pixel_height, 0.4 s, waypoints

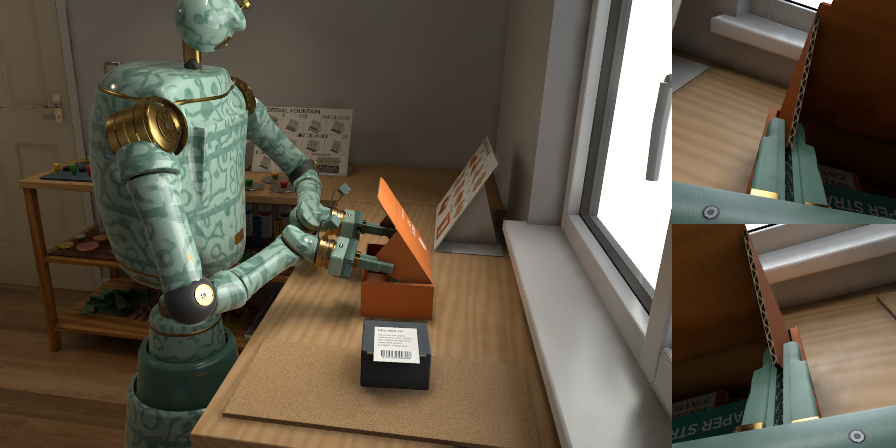R 115 491 1152, 97 17 -14, -15 3 -99, 2. L 139 489 1370, 98 16 -6, -5 -4 -100, 2. Base. Camera 610, 0 32 95, 100 -1 0

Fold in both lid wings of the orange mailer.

R387266119501501499552 L389232118501498501498 B500500500
